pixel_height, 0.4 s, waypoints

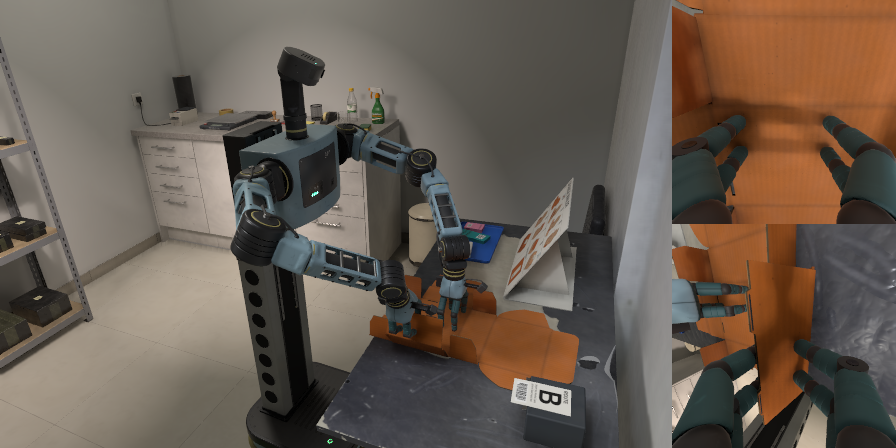R 133 747 1022, 24 86 45, -41 51 -76, 18, tips 19 -17 131, 19 17 131, -19 17 131, -19 -17 131. L 279 839 1169, 0 100 0, -48 0 -88, 77, tips 19 47 131, 19 -46 131, -19 -48 131, -19 48 131. Base. Camera 856, -3 41 91, 100 7 0

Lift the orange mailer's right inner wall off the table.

R416309115451500526498t500500500i500498499m500498500r500500499 L452317010501500500504t501503500i500498500m500500501r500500500 B500500500
